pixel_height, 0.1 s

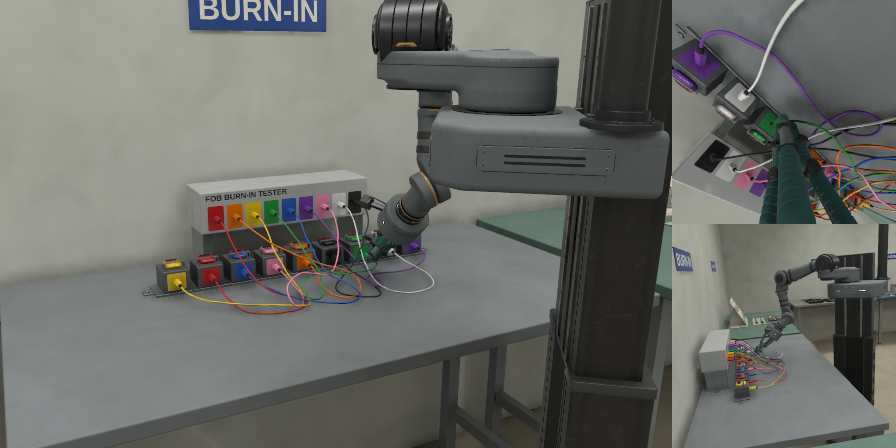R 90 483 1488, -35 69 63, 33 72 -61, 9. Base. Camera 526, 0 26 96, 100 0 0

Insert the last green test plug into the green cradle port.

R370253043500500500491 B500500500
